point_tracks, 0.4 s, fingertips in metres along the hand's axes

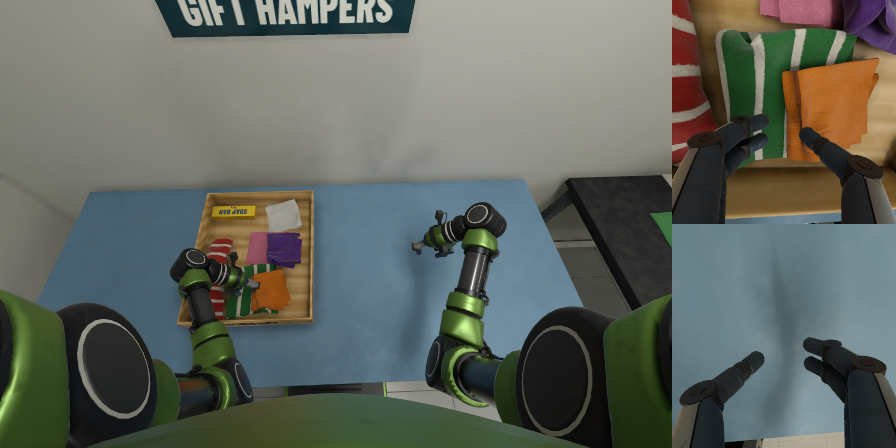R 294 87 889, 0 42 91, 100 0 0, 41, tips 0 -30 146, 12 29 147, -12 29 147. L -301 219 936, 8 49 87, 100 -5 -7, 32, tips 0 25 145, 12 -24 147, -12 -24 146. Base. Head 0 60. Camera 984, 0 -49 -87
0: (440.6, 236.2, 0.780)
1: (418.1, 250.4, 0.889)
2: (437.5, 250.3, 0.889)
3 thumb: (0.000, -0.030, 0.146)
4 index: (0.012, 0.029, 0.147)
5 middle: (-0.012, 0.029, 0.147)
10: (230.1, 277.1, 0.832)
11: (252.4, 288.6, 0.934)
12: (237.2, 289.1, 0.938)
13 thumb: (0.000, 0.025, 0.145)
14 index: (0.012, -0.024, 0.147)
15 middle: (-0.012, -0.024, 0.146)
base: (0.000, 0.000, 0.000)
head: (-0.001, 1.052)

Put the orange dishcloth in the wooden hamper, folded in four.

0: (440.7, 236.2, 0.780)
1: (418.1, 250.4, 0.889)
2: (437.5, 250.3, 0.889)
3 thumb: (0.000, -0.029, 0.146)
10: (228.7, 272.5, 0.797)
11: (249.8, 285.1, 0.902)
12: (232.7, 285.4, 0.902)
13 thumb: (0.000, 0.026, 0.145)
14 index: (0.012, -0.025, 0.147)
15 middle: (-0.012, -0.026, 0.146)
head: (-0.002, 1.051)
